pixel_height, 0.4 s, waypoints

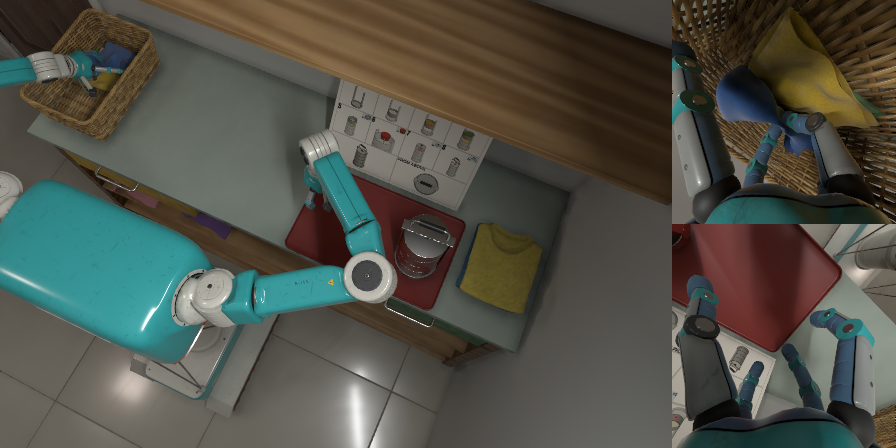R -38 1141 506, 0 100 0, -82 0 57, 79, tips 0 -87 115, 44 0 123, 0 5 122, -45 0 123. L -720 1264 977, 27 75 61, -17 66 -73, 2, tips 0 6 122, 96 0 109, 0 -9 123, -88 0 115. Base. Camera 1330, 0 94 34, 100 0 0

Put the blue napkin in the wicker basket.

R322190189500500500501t500500500i501500501r500500500 L100065064503500499498t500496498i500500500m500507496r498500499
